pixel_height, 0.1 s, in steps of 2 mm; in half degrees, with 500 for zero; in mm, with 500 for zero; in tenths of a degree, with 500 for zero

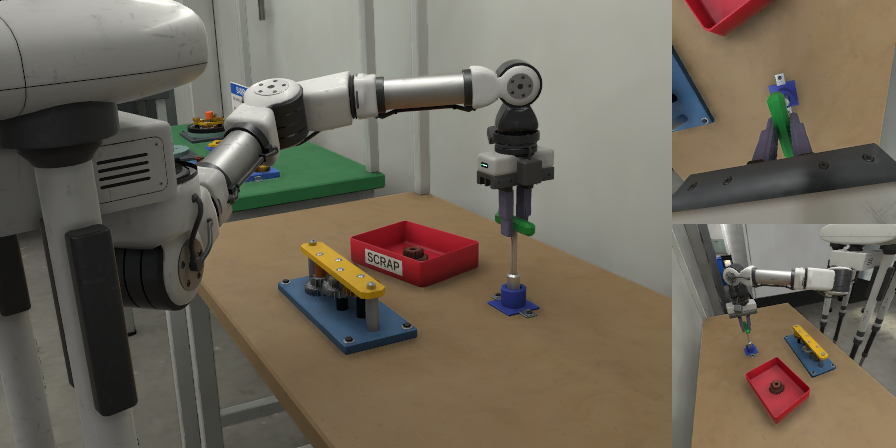R 261 384 1172, 0 100 -1, 92 0 40, 17. Base. Camera 1340, -2 30 95, 100 5 0

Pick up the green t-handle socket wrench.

R505209491500491500491 B500500500
